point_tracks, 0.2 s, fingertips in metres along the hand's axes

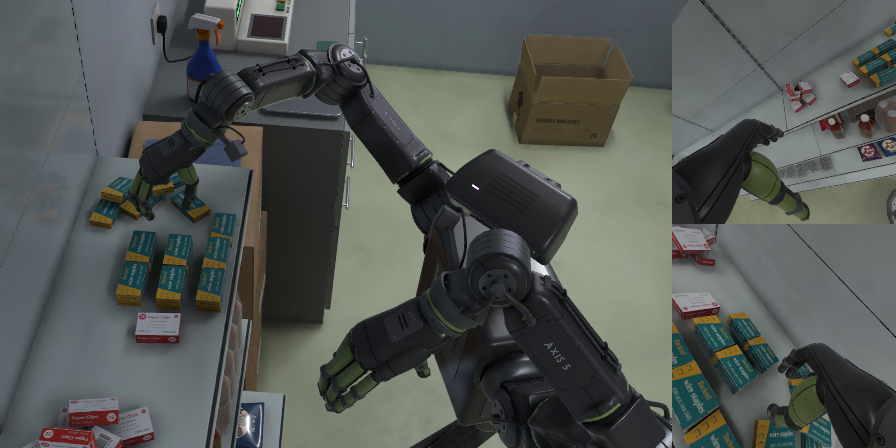R -280 -29 1393, -12 72 69, -91 20 -36, 47, tips 15 15 124, 24 78 125, 6 78 125, -10 40 64, -22 39 59. L 47 181 992, -8 69 72, 97 -11 21, 96, tips 15 12 123, 21 -106 124, 4 -106 125, -13 -107 122, -28 -104 102. Base. Camera 2302, 8 -69 -72
0: (164.5, 149.4, 1.310)
1: (186.0, 201.6, 1.405)
2: (146.1, 209.3, 1.381)
3 thumb: (0.015, 0.015, 0.124)
4 index: (0.024, 0.078, 0.125)
5 middle: (0.006, 0.078, 0.125)
6 ring: (-0.010, 0.040, 0.064)
7 little: (-0.022, 0.039, 0.059)
10: (387.3, 313.3, 0.906)
11: (421.7, 368.7, 1.004)
12: (327.3, 382.8, 0.980)
13 thumb: (0.015, 0.012, 0.123)
14 index: (0.021, -0.106, 0.124)
15 middle: (0.004, -0.106, 0.125)
16 ring: (-0.013, -0.107, 0.122)
17 little: (-0.028, -0.104, 0.102)
base: (0.000, 0.000, 0.000)

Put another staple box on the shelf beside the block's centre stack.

0: (173.7, 142.3, 1.328)
1: (194.4, 192.0, 1.427)
2: (157.0, 203.9, 1.397)
6 ring: (-0.010, 0.040, 0.066)
7 little: (-0.021, 0.039, 0.060)
10: (387.3, 313.4, 0.906)
11: (421.8, 368.6, 1.004)
12: (327.3, 382.8, 0.980)
